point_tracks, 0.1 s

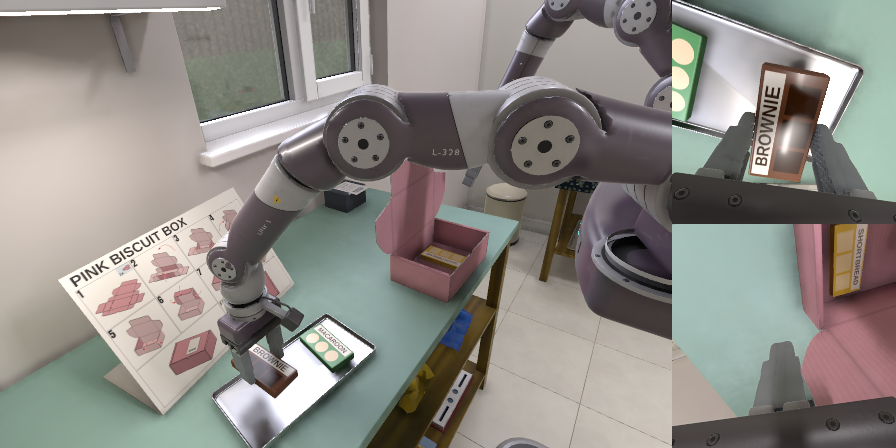R 383 -123 1054, -25 85 46, -64 21 -74, 0. L -130 243 641, 8 88 47, -62 41 -66, 56. Base. Camera 600, -8 -88 -47
0: (485.9, 140.9, 0.998)
1: (468.8, 180.1, 1.061)
2: (466.2, 180.9, 1.046)
10: (248.1, 308.6, 0.584)
11: (244.3, 375.9, 0.615)
12: (277.1, 347.1, 0.666)
base: (0.000, 0.000, 0.000)

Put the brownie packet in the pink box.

0: (485.9, 140.9, 0.999)
1: (469.0, 180.0, 1.062)
2: (466.2, 180.9, 1.046)
10: (281.4, 284.0, 0.609)
11: (277.0, 349.7, 0.641)
12: (305.7, 324.1, 0.691)
